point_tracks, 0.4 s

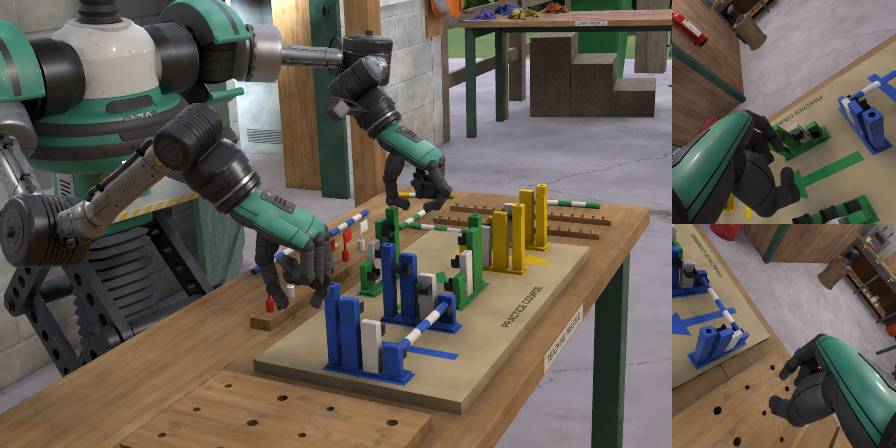R -42 84 1021, 5 95 31, 100 -3 -8, 12, tips 15 28 124, 15 66 125, 6 43 74, -10 40 66, -21 39 60. L 125 -17 1376, 5 96 27, -90 -8 44, 11, tips 18 -29 107, 18 -65 108, 7 -44 74, -10 -40 66, -22 -39 59. Base. Camera 1345, -6 -95 -30
0: (290.8, 195.6, 0.984)
1: (284.0, 296.8, 1.022)
2: (311.9, 296.2, 1.020)
3: (0.015, 0.028, 0.124)
4: (0.015, 0.066, 0.125)
5: (0.006, 0.043, 0.074)
6: (-0.010, 0.040, 0.066)
7: (-0.021, 0.039, 0.060)
10: (414.4, 134.5, 1.344)
11: (406.9, 210.9, 1.383)
12: (425.7, 212.4, 1.369)
13: (0.018, -0.029, 0.107)
14: (0.018, -0.065, 0.108)
15: (0.007, -0.044, 0.074)
16: (-0.010, -0.040, 0.066)
17: (-0.022, -0.039, 0.059)
base: (0.000, 0.000, 0.000)

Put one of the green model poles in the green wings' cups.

0: (290.7, 195.5, 0.984)
1: (284.1, 296.8, 1.022)
2: (311.6, 296.1, 1.020)
6: (-0.010, 0.040, 0.065)
10: (413.6, 121.9, 1.445)
11: (406.5, 193.2, 1.485)
12: (424.1, 194.5, 1.471)
13: (0.018, -0.028, 0.107)
14: (0.018, -0.066, 0.108)
15: (0.007, -0.044, 0.075)
17: (-0.021, -0.039, 0.059)
